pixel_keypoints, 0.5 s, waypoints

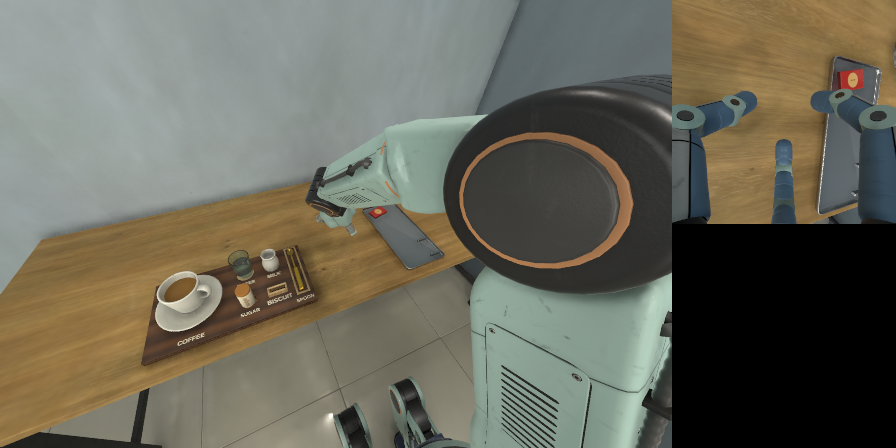R 18 -15 685, 14 20 97, 98 -14 -11, 55, tips 0 -36 146, 31 18 146, -31 18 146. Base. Head -22 43. Camera 550, 0 -73 -68

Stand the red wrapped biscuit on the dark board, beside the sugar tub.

R524451711529468677550469629i501499500m499500500
